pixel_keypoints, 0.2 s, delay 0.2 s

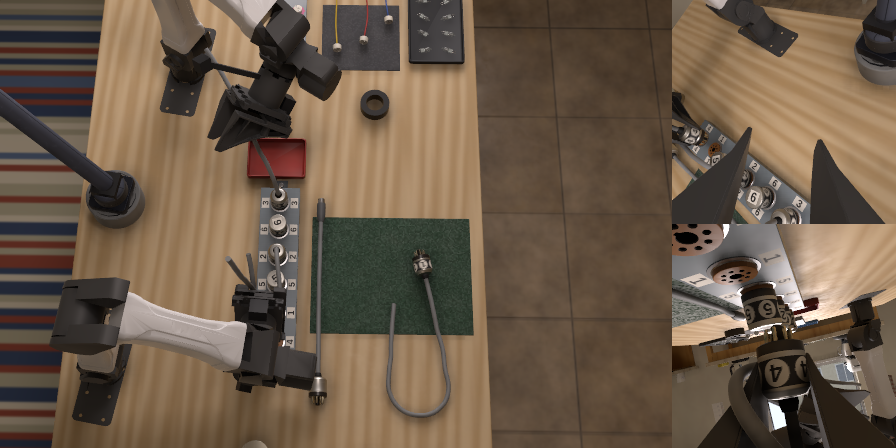R -123 130 1546, 4 -66 75, -100 -9 -2, 30. L -198 -141 1522, -46 83 31, -35 -49 80, 45. Camera 2390, 0 -35 -94

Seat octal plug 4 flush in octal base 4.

R419692498439611497415608497 L412277500
